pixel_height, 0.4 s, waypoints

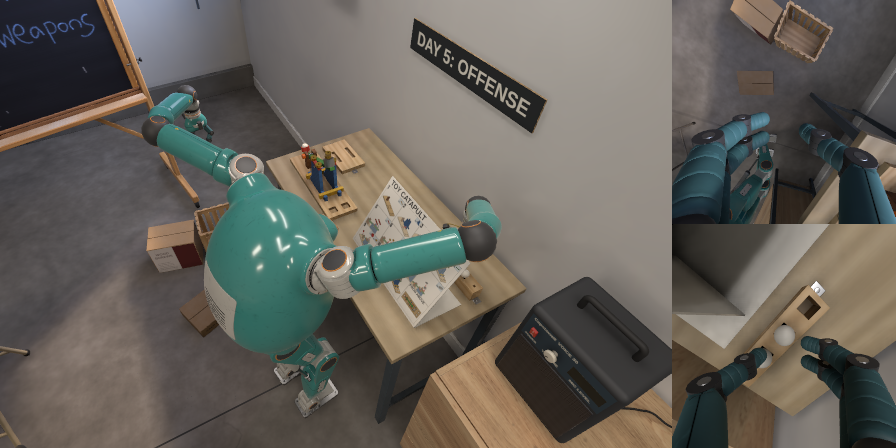R 418 1096 826, 1 100 0, 30 0 96, 37, tips 0 -28 145, 12 26 147, -12 26 147. L -564 1038 1359, 0 100 0, 70 0 71, 32, tips 0 25 146, 12 -24 147, -12 -24 147. Base. Camera 1204, 0 75 66, 100 1 0

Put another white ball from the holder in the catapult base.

R455261069t500500500i500500500m500500500 L202145166500500500499t500500500i500500500m500499500 B500500500
